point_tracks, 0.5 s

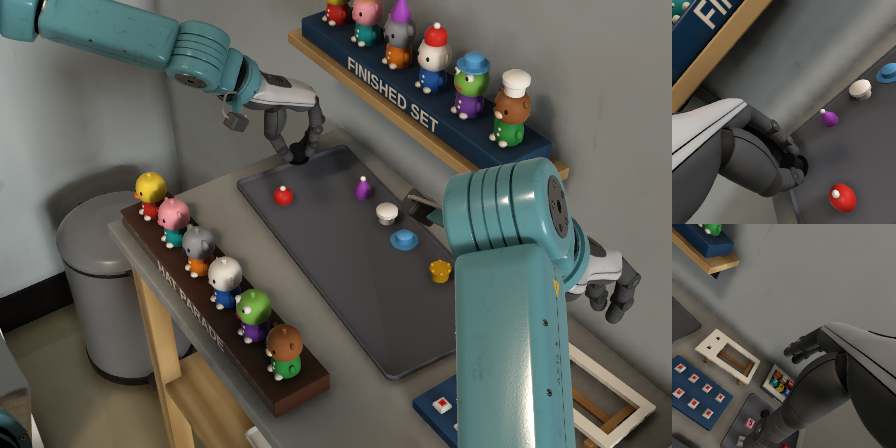R 189 92 773, 0 75 66, 82 -38 43, 96, tips 15 -12 123, 21 106 124, 4 106 125. L -53 -106 1270, 10 70 71, -84 43 -31, 14, tips 15 -31 125, 24 -59 126, 6 -61 125. Base. Camera 832, 0 -75 -66
0: (581.5, 226.2, 0.693)
1: (506.2, 361.6, 0.748)
2: (603.5, 302.7, 0.798)
3: (0.015, -0.012, 0.123)
4: (0.021, 0.106, 0.124)
5: (0.004, 0.106, 0.125)
10: (285.2, 77.6, 1.186)
11: (286.4, 152.4, 1.265)
12: (307.2, 142.5, 1.276)
13: (0.015, -0.031, 0.125)
14: (0.024, -0.059, 0.126)
15: (0.006, -0.061, 0.125)
base: (0.000, 0.000, 0.000)

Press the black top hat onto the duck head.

0: (581.3, 226.0, 0.693)
1: (506.1, 361.4, 0.748)
2: (603.5, 302.5, 0.798)
10: (203.5, 70.6, 1.125)
11: (214.3, 148.1, 1.206)
12: (228.4, 143.1, 1.211)
13: (0.017, -0.047, 0.120)
14: (0.022, -0.049, 0.123)
15: (0.006, -0.054, 0.123)
